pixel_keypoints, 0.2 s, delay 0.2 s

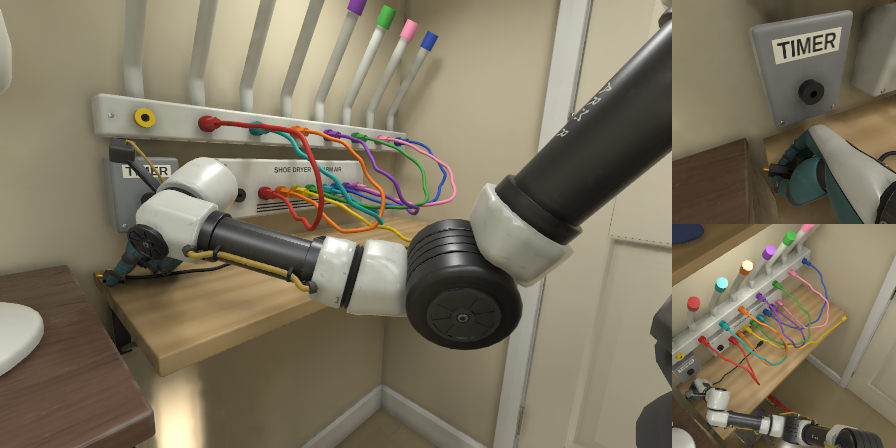R -330 78 491, -68 73 -2, -19 -16 97, 5, tips 15 32 124, 16 60 125, 7 45 64, -10 42 57, -21 41 52. Base. Camera 979, 3 -98 -20

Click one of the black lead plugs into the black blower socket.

R338485494282574499287568489t504530487i506471486m500501499r500501500l500501499 B500500500
